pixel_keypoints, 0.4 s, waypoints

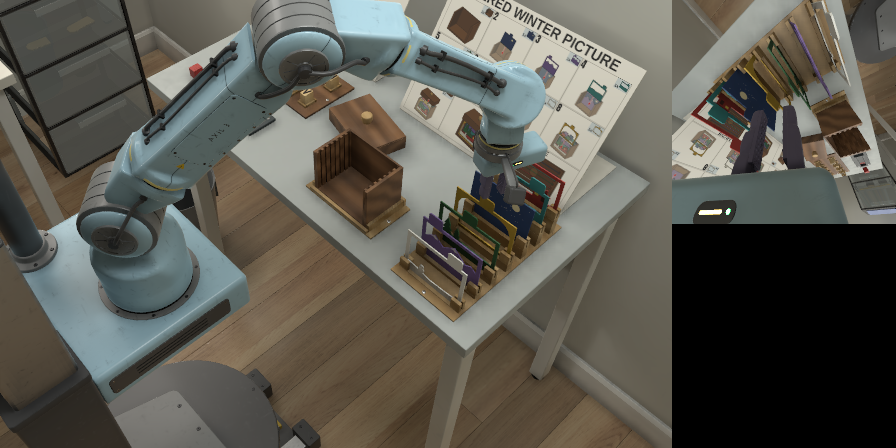R 241 -55 1131, 1 64 76, -94 27 -22, 20. Camera 1040, -1 -64 -77

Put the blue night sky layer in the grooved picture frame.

R681348554675421553659437548
